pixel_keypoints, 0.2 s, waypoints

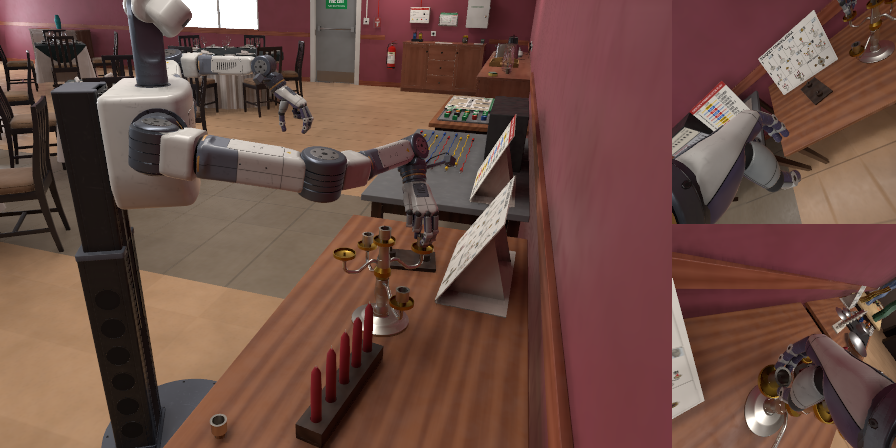R 217 34 1270, -2 92 40, 19 40 -90, 18, tips 6 29 123, 25 62 125, 7 63 124, -10 41 58, -21 40 53. L -140 -320 1714, -2 92 40, -97 -11 21, 55, tips 15 -12 125, 24 -82 125, 6 -82 126, -10 -40 66, -21 -39 59. Base. Camera 769, 2 -92 -40

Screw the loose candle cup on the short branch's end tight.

R590451500584516495588522506t510514497i498493498m499494498r500501498l500502499 L457302500446355501470358499t500500500r500500500l500500499 B500500500
